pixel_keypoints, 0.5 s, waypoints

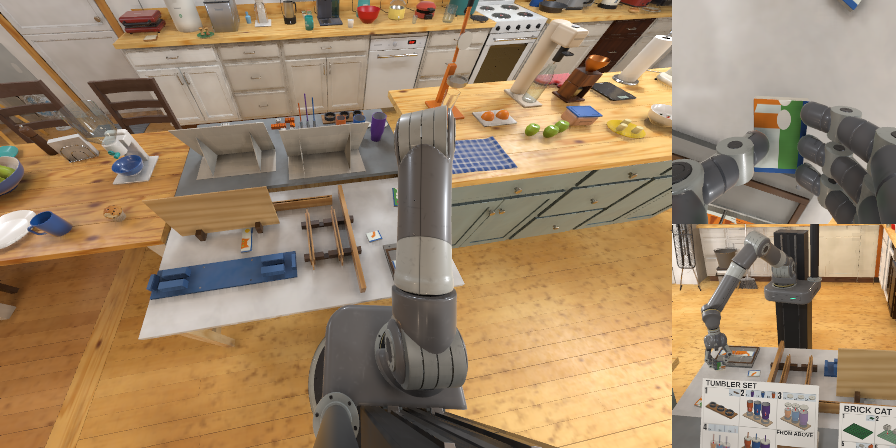R 347 -20 1006, 0 56 83, 87 -41 27, 24, tips 0 -25 176, 30 22 178, 0 22 178, -30 22 178. Base. Camera 900, 0 -56 -83

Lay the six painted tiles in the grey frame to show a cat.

R585489432573513446579514431t500511496i500494498m500494498r500494498 B500500500
